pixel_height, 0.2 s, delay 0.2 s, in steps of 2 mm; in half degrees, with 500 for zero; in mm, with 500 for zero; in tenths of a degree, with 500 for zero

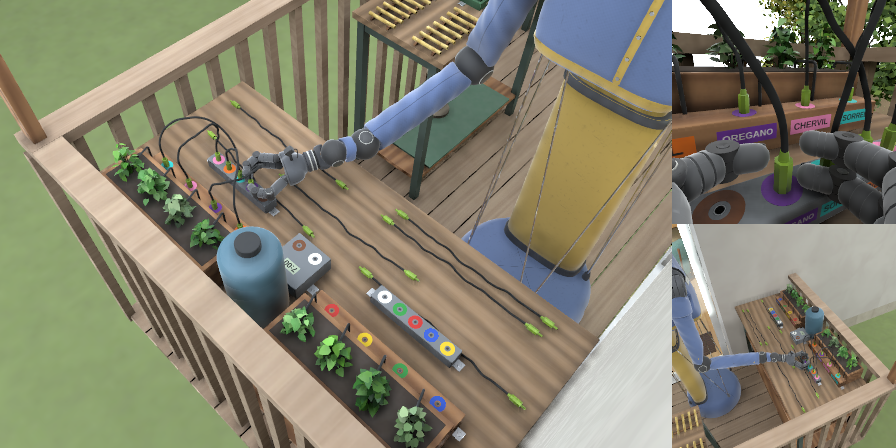R -256 1314 1082, -94 12 -31, -31 2 95, 23, tips 0 -24 159, 15 22 160, -15 22 160. Base. Camera 2195, 0 81 58, 100 0 0

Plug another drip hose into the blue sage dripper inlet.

R247181441500500500501t500499500i500501500m500501500 B500500500
